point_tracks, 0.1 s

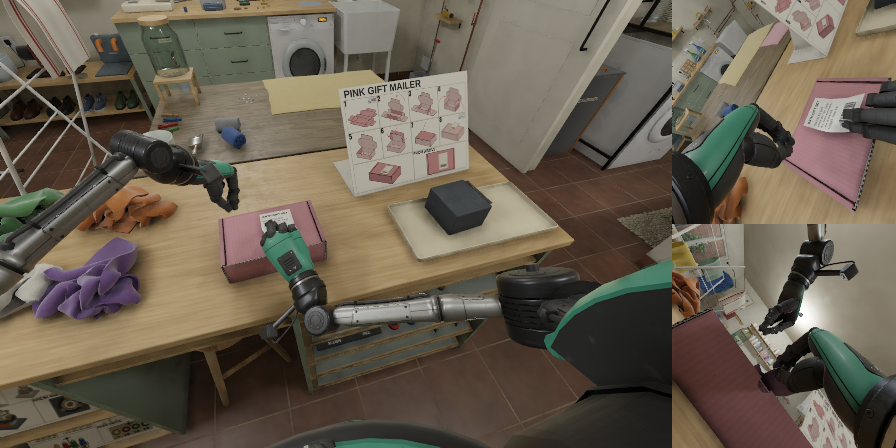R -134 19 620, -26 -43 87, -46 -73 -50, 0, tips 16 41 123, 24 49 125, 6 51 124, -10 43 56, -22 41 51. L -233 -42 619, -1 68 74, -37 68 -63, 0, tips 15 -41 124, 23 -50 126, 7 -50 125, -10 -41 61, -21 -40 55. Base. Head -19 46. Camera 573, 1 -68 -73
0: (278.7, 261.3, 0.516)
1: (276.6, 234.9, 0.625)
2: (271.4, 228.4, 0.615)
3: (0.016, 0.041, 0.123)
4: (0.024, 0.049, 0.125)
5: (0.006, 0.051, 0.124)
6: (-0.010, 0.043, 0.056)
7: (-0.022, 0.041, 0.051)
10: (211.6, 157.9, 0.531)
11: (226.1, 207.0, 0.613)
12: (231.6, 201.2, 0.625)
13: (0.015, -0.041, 0.124)
14: (0.023, -0.050, 0.126)
15: (0.007, -0.050, 0.125)
16: (-0.010, -0.041, 0.061)
17: (-0.021, -0.040, 0.055)
base: (0.000, 0.000, 0.000)
head: (-0.328, 0.798)

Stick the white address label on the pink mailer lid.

0: (278.8, 261.1, 0.516)
1: (276.7, 234.7, 0.625)
2: (271.5, 228.2, 0.615)
3: (0.018, 0.046, 0.121)
4: (0.022, 0.045, 0.123)
5: (0.006, 0.050, 0.123)
10: (233.7, 157.5, 0.547)
11: (244.9, 205.4, 0.629)
12: (249.9, 199.8, 0.641)
13: (0.015, -0.045, 0.123)
14: (0.023, -0.049, 0.124)
15: (0.007, -0.049, 0.124)
head: (-0.327, 0.798)
